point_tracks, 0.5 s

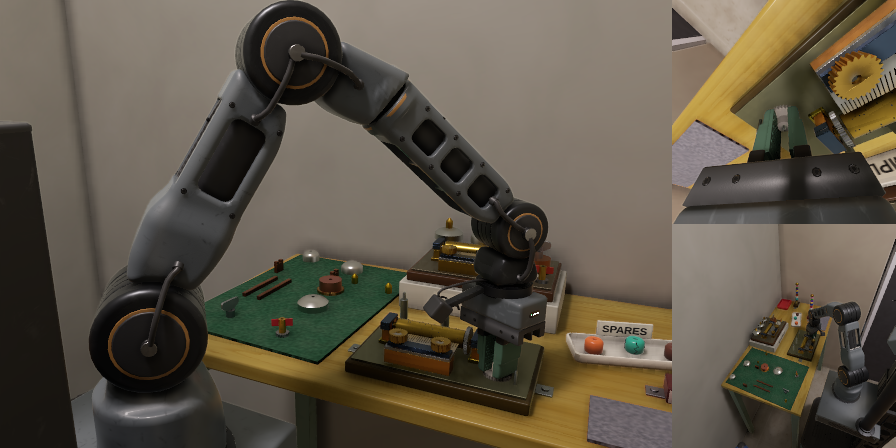R 215 184 721, 1 97 25, -56 -20 81, 13. Base. Camera 1261, -1 -97 -25
0: (503.5, 275.9, 0.691)
1: (507.1, 366.3, 0.708)
2: (487.4, 356.1, 0.734)
base: (0.000, 0.000, 0.000)

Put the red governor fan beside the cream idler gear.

0: (503.6, 269.0, 0.689)
1: (512.0, 362.2, 0.700)
2: (483.1, 347.7, 0.738)
